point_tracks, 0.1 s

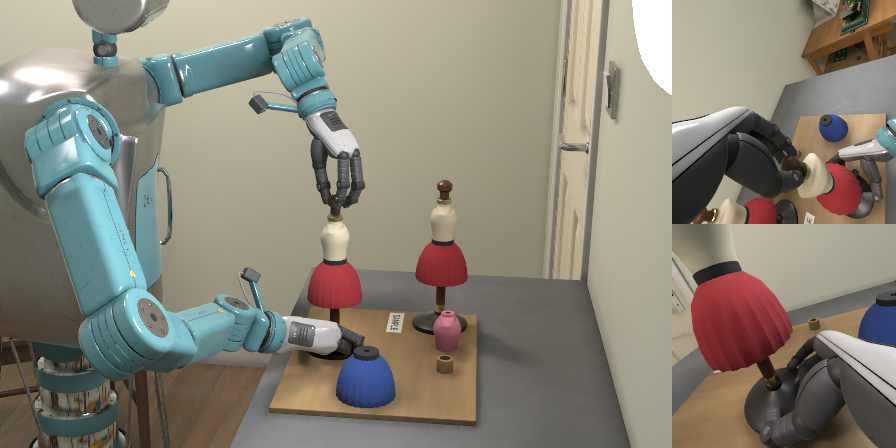R -4 191 1773, 30 24 92, 94 10 -33, 35, tips 15 12 111, 15 81 112, 6 44 74. L -1 -40 1707, 0 95 30, -67 -22 71, 18, tips 16 -29 124, 24 -61 125, 6 -62 125. Base. Camera 1504, 1 -96 -29
0: (309.4, 328.8, 1.663)
1: (317.1, 337.5, 1.783)
2: (348.6, 342.1, 1.764)
3: (0.015, 0.012, 0.111)
4: (0.015, 0.081, 0.112)
5: (0.006, 0.044, 0.074)
10: (334.7, 122.8, 1.671)
11: (326.5, 195.0, 1.721)
12: (342.5, 199.9, 1.694)
13: (0.016, -0.029, 0.124)
14: (0.024, -0.061, 0.125)
15: (0.006, -0.062, 0.125)
base: (0.000, 0.000, 0.000)

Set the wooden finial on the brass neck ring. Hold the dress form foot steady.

0: (309.0, 332.0, 1.664)
1: (316.7, 340.8, 1.784)
2: (347.6, 345.5, 1.766)
3: (0.011, 0.013, 0.110)
4: (0.014, 0.081, 0.112)
10: (335.7, 123.5, 1.672)
11: (333.5, 196.3, 1.718)
12: (337.7, 200.1, 1.697)
13: (0.017, -0.044, 0.120)
14: (0.023, -0.053, 0.123)
15: (0.006, -0.054, 0.122)
